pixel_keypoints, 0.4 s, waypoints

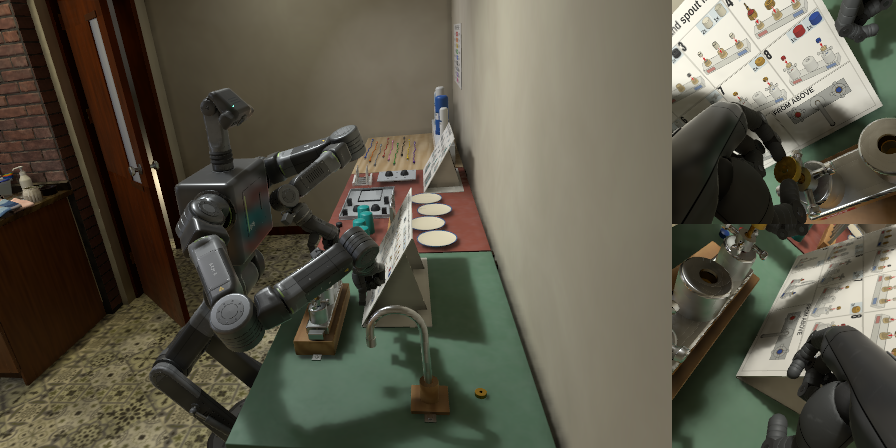R 74 191 1200, 11 92 37, 17 -38 91, 23, tips 16 21 107, 16 73 108, 6 44 74, -10 40 66, -21 39 60. L -23 105 1367, 10 92 37, -99 8 8, 9, tips 19 -29 107, 19 -63 108, 6 -45 63, -10 -43 56, -22 -42 51. Base. Camera 747, -11 -92 -36

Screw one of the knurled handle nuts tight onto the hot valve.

R523547501527617497529602503t500499500i500500500m500500500r500500500l500500500 L487496502488552502494552502t499494497i501509496m500500500r500500500l501501501 B500500500
